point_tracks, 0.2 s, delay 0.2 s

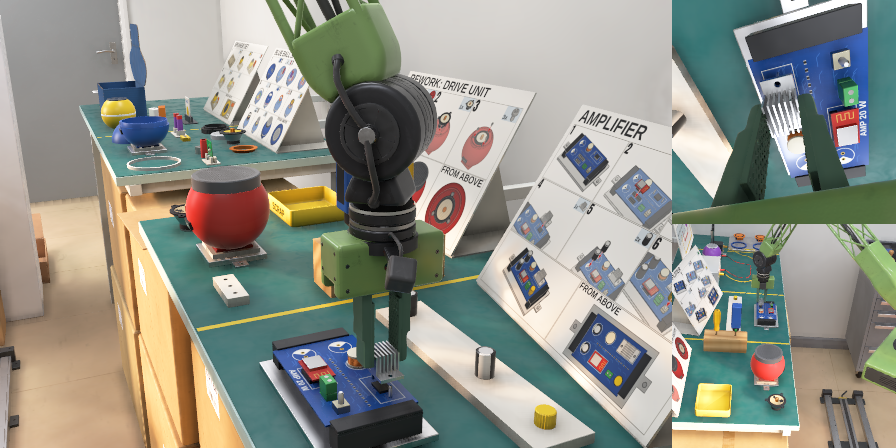R 46 140 706, 1 95 30, -92 13 -36, 25. Base. Camera 1333, -1 -95 -31
0: (381.2, 250.0, 0.669)
1: (400.0, 356.5, 0.714)
2: (360.5, 365.4, 0.698)
base: (0.000, 0.000, 0.000)

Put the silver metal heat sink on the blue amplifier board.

0: (381.1, 259.1, 0.672)
1: (395.9, 365.4, 0.716)
2: (364.5, 372.9, 0.702)
